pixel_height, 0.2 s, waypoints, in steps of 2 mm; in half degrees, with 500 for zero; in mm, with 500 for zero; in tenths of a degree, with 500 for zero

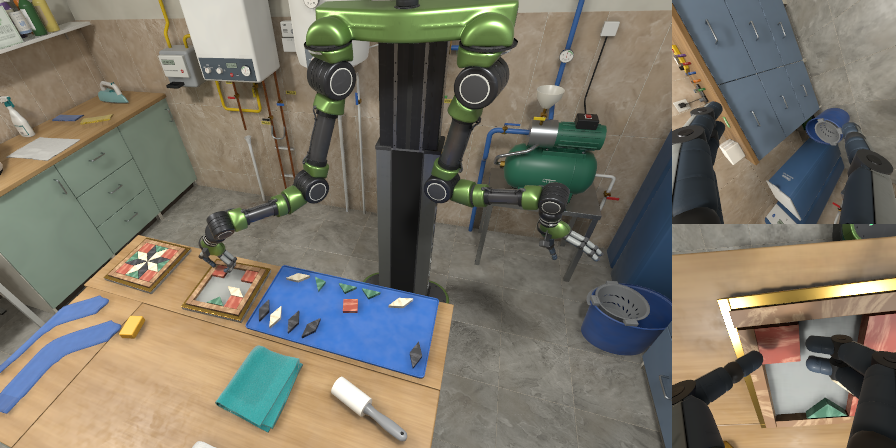R -516 986 951, -1 100 -1, 95 0 -32, 41, tips 0 -29 129, 12 29 131, -12 29 131. L 686 921 849, 59 71 -38, -39 66 64, 126, tips 0 75 145, 12 -74 147, -12 -74 147. Base. Camera 1874, -6 65 76, 100 9 0

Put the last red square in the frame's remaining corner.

R228267449500497500506t500498500i500502500m500502500 L573254476 B500500500
